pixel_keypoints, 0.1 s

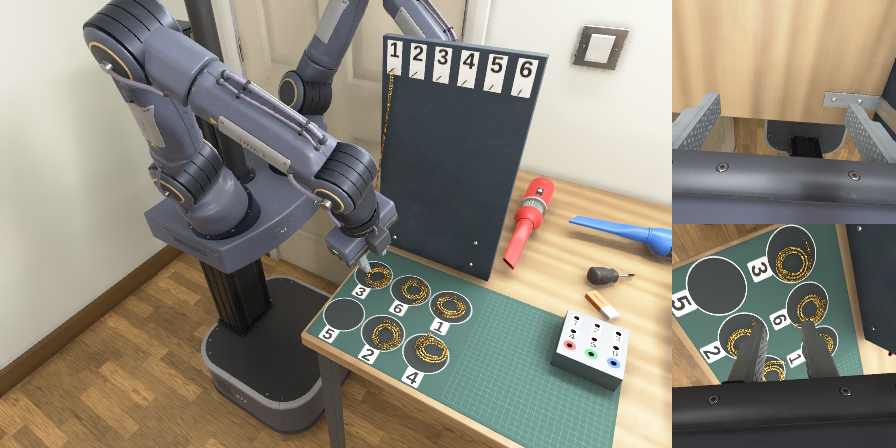R 61 56 727, 23 51 83, 68 -69 24, 30. L 245 -121 964, 5 76 64, -54 56 -63, 110. Base. Camera 1521, -5 -76 -64

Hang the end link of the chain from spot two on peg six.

R531518549528599519542568536 L612347500595441500616399500 B500500500
